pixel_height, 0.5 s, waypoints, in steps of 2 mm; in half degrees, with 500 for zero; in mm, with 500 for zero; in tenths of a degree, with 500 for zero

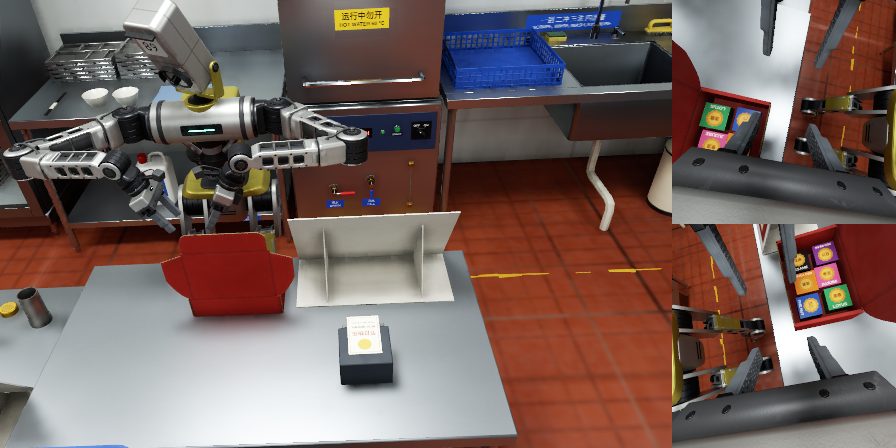R -482 879 1178, 50 87 1, 1 0 -100, 63. L -375 880 1186, -50 87 -1, -2 0 100, 63. Base. Camera 1867, -3 61 79, 100 5 0

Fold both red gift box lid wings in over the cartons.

R176232471 L215229471 B500500500
